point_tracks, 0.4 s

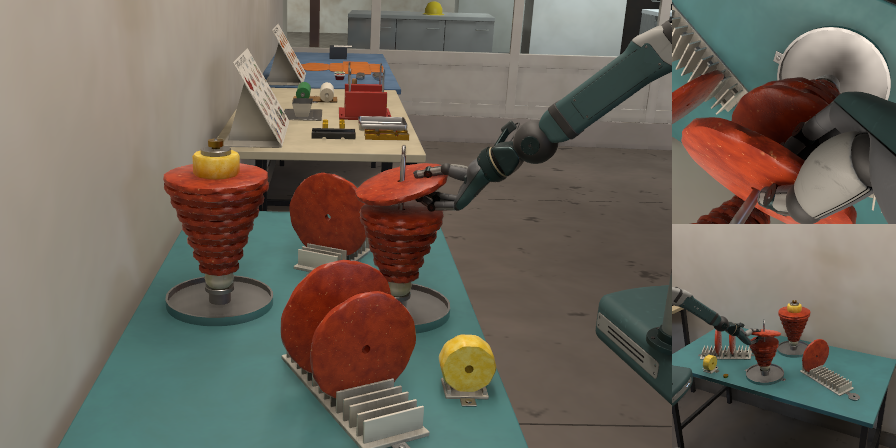R 161 -79 1503, -92 -16 35, 0 90 43, 12, tips 14 32 124, 21 59 126, 4 59 126. Base. Camera 665, 2 -95 -31
0: (482.2, 190.8, 1.460)
1: (420.2, 173.6, 1.496)
2: (419.5, 189.0, 1.510)
3: (0.014, 0.032, 0.124)
4: (0.021, 0.059, 0.126)
5: (0.004, 0.059, 0.126)
base: (0.000, 0.000, 0.000)

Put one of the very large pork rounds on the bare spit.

0: (482.3, 190.3, 1.460)
1: (420.4, 171.2, 1.494)
2: (419.4, 190.0, 1.511)
3: (0.013, 0.029, 0.123)
4: (0.020, 0.061, 0.125)
5: (0.005, 0.063, 0.126)
